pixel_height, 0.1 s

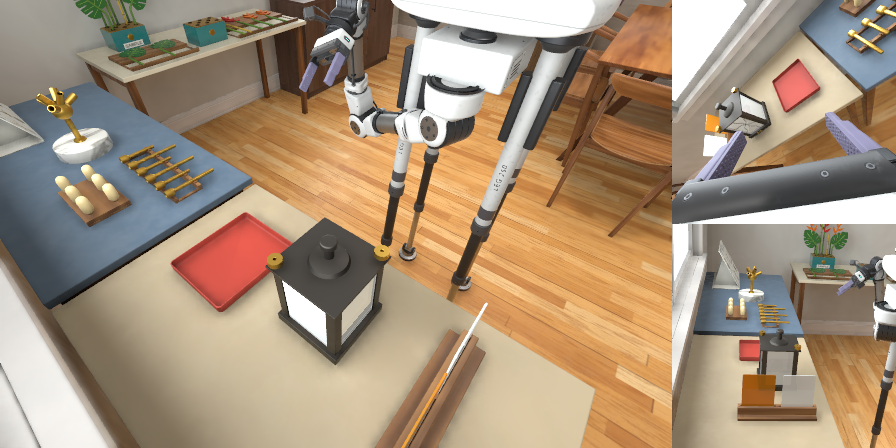R -50 333 817, -40 61 -69, -57 42 71, 110. Base. Camera 662, 0 71 70, 100 1 0

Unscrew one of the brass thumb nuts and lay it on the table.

R314080339501502498500
